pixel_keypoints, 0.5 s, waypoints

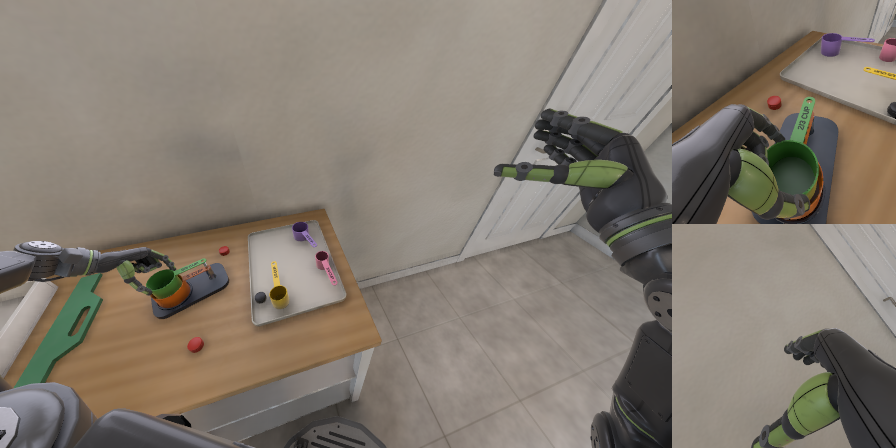R 261 -109 306, -65 -50 57, 70 -67 22, 96, tips 15 -12 123, 21 106 124, 4 106 125, -13 107 122, -28 104 102. L -490 151 631, 47 75 47, -30 64 -71, 44, tips 15 -5 125, 15 -84 125, 6 -45 62, -10 -42 56, -22 -41 51. Base. Camera 638, 0 -74 -67

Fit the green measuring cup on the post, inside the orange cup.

R819429499667419499711343499 L287537503319591514333570496t501484500i501515499m500500500r500500500l500500500 B500500500
